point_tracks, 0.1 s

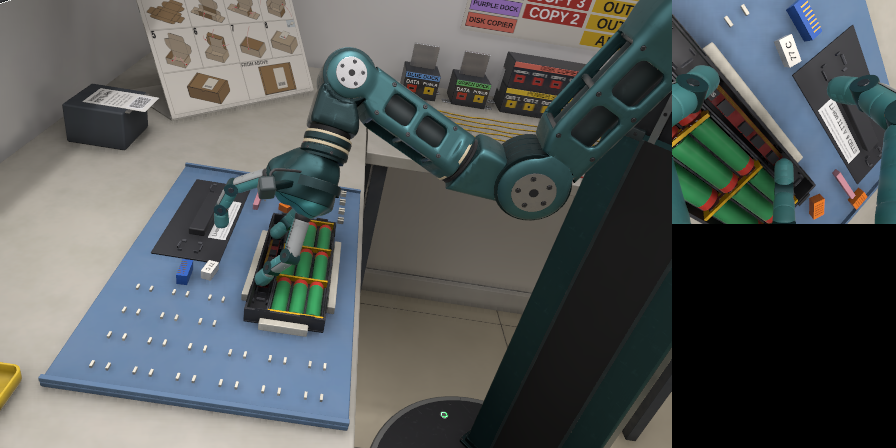R -112 20 720, -63 63 45, -32 -74 59, 97, tips 0 -62 152, 40 23 153, -54 31 153. Base. Camera 1296, 14 -83 -54
0: (306.4, 178.5, 0.666)
1: (262.6, 272.2, 0.685)
2: (242.9, 206.4, 0.754)
3: (0.000, -0.062, 0.152)
4: (0.040, 0.023, 0.153)
5: (-0.054, 0.031, 0.153)
base: (0.000, 0.000, 0.000)

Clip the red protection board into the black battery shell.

0: (305.8, 183.0, 0.670)
1: (260.8, 271.6, 0.693)
2: (243.7, 214.0, 0.754)
3: (0.000, -0.051, 0.152)
4: (0.039, 0.023, 0.153)
5: (-0.039, 0.023, 0.152)
